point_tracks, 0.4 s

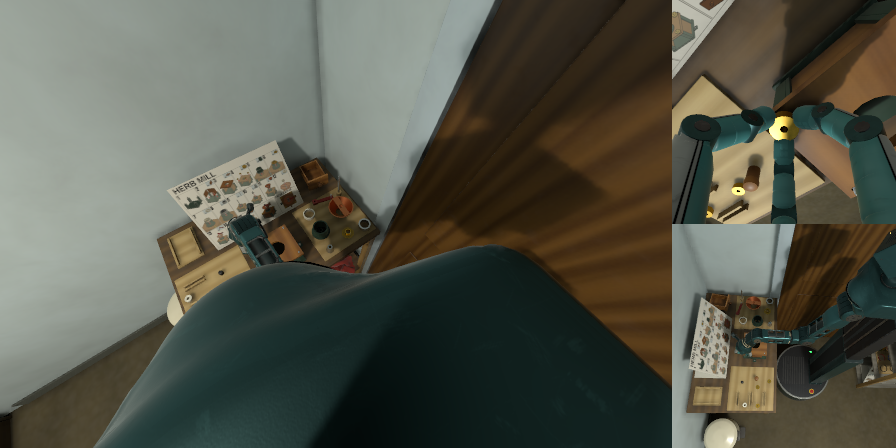R -313 72 854, -1 43 90, 79 55 -25, 18, tips 0 -17 152, 15 9 151, -15 9 151. Base. Camera 1702, 0 -45 -89
0: (241.5, 229.1, 0.746)
1: (249.4, 239.0, 0.859)
2: (256.4, 244.7, 0.849)
3: (0.000, -0.017, 0.152)
4: (0.015, 0.009, 0.151)
5: (-0.015, 0.009, 0.151)
base: (0.000, 0.000, 0.000)

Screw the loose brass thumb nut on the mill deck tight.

0: (241.3, 228.5, 0.743)
1: (249.0, 238.5, 0.856)
2: (256.6, 244.5, 0.846)
3: (0.000, -0.019, 0.151)
4: (0.017, 0.009, 0.151)
5: (-0.017, 0.009, 0.151)
